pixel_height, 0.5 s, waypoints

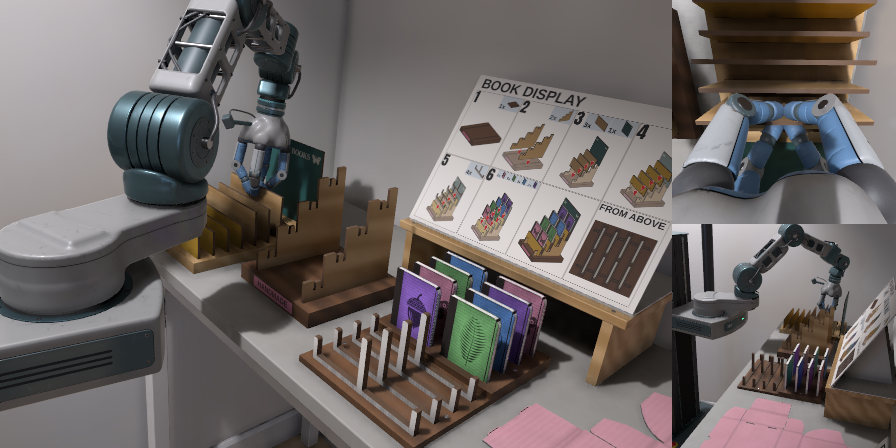R -139 387 1173, -13 99 -11, 7 12 99, 6, tips 0 -12 156, 12 0 156, 0 12 156, -12 0 156. Base. Camera 492, 3 36 93, 100 -8 0

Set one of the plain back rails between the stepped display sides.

R259144207502501499494t500522485i467500475m500467475r534500474 B500500500
